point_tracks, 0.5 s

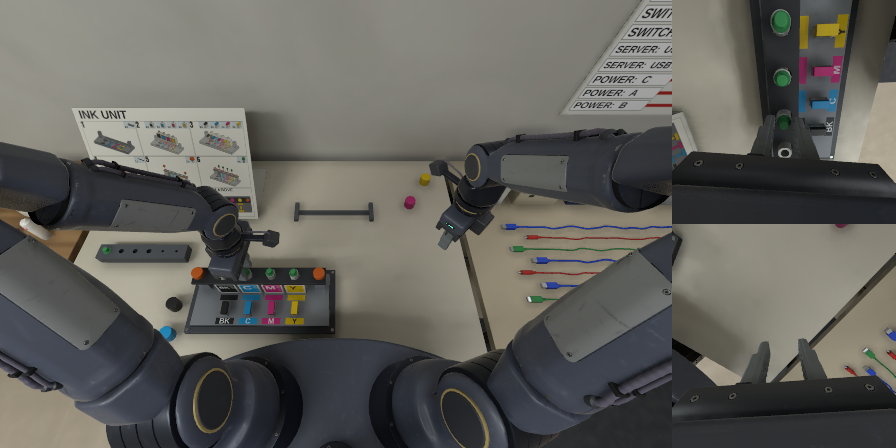R 245 28 663, 0 54 84, 73 -58 37, 35. L -204 102 687, 0 54 84, -12 84 -53, 22. Base. Head 0 57. Camera 1546, 0 -54 -84
0: (469.8, 202.9, 0.562)
1: (441.7, 244.0, 0.653)
2: (457.0, 228.7, 0.673)
10: (227.5, 242.5, 0.586)
11: (240.5, 277.6, 0.676)
12: (245.8, 260.1, 0.699)
base: (0.000, 0.000, 0.000)
head: (-0.002, 0.999)

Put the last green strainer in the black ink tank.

10: (198.4, 231.1, 0.574)
11: (216.0, 268.4, 0.664)
12: (221.3, 250.8, 0.687)
